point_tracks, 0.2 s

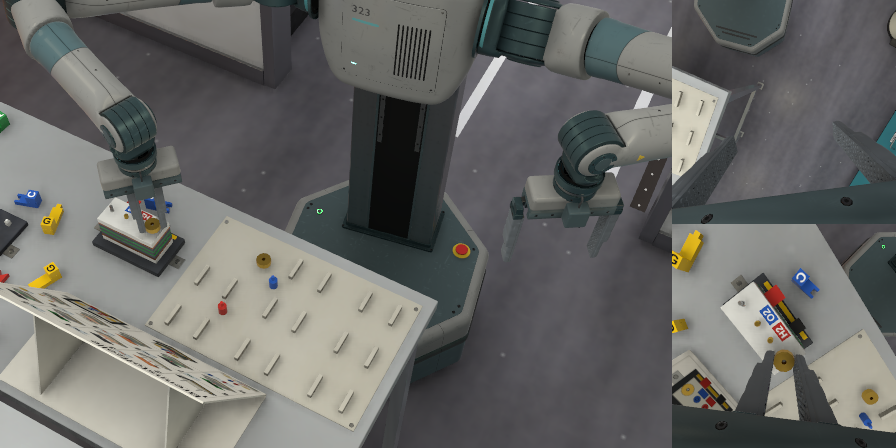R -330 -4 1622, -3 58 81, 95 -23 20, 26. L 340 41 1439, -2 58 81, 100 -5 6, 128. Base. Camera 2279, 2 -58 -81
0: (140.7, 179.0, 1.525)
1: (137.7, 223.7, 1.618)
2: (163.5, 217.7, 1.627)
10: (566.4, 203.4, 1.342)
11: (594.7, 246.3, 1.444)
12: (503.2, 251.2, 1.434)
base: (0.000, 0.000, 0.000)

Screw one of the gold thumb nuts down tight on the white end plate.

0: (140.4, 179.8, 1.526)
1: (139.7, 224.1, 1.620)
2: (161.9, 218.8, 1.627)
10: (566.6, 203.8, 1.341)
11: (594.8, 246.5, 1.444)
12: (503.2, 251.4, 1.434)
